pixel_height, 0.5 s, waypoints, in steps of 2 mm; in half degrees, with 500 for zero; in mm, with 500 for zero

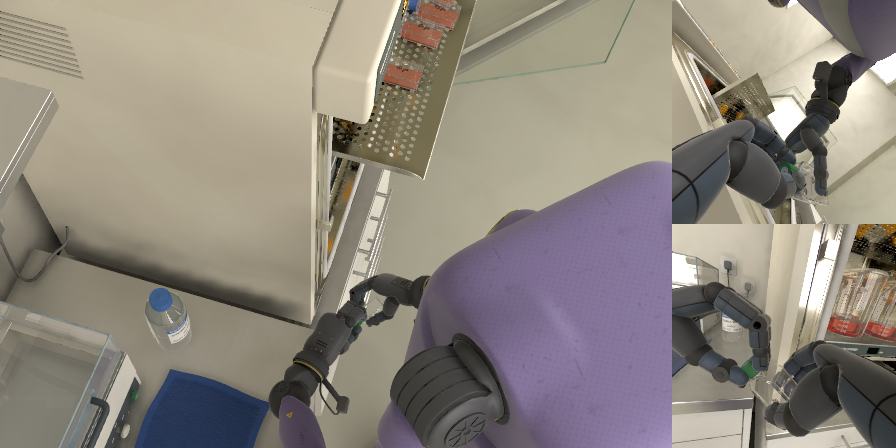R 96 1510 630, -50 83 -27, -68 -18 71, 20, tips 18 20 106, 26 55 106, 7 55 106. L 76 1470 595, 43 66 62, -25 74 -62, 11, tips 24 -25 105, 26 -51 106, 7 -51 106. Camera 2505, 2 88 48, 100 -3 0

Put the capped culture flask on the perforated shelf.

R364311498501499499485t502525491i500485494m500491498 L355320518502504503490t490478491i500515492m500508496
